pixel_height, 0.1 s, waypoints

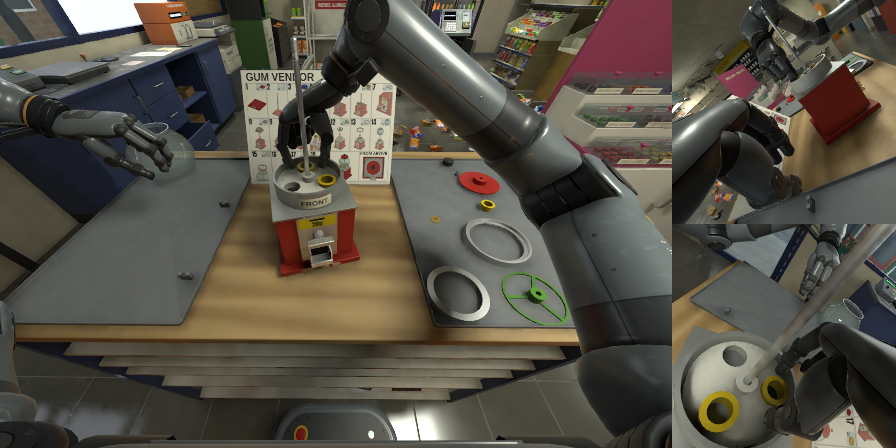R -57 222 384, -1 100 -8, -99 -1 10, 24, tips 16 19 123, 26 73 125, 6 45 64, -13 42 57. L -363 243 391, 40 91 8, -89 41 -19, 23, tips 17 -27 124, 25 -66 124, 6 -67 124, -13 -40 66. Base. Head 0 46. Camera 410, 0 72 70, 100 0 0

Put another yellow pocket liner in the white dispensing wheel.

R305157191500499498501t500500500i500501500m500500500r500500500 L153167166500500500501t500501500i500500500r500500500 B501500500
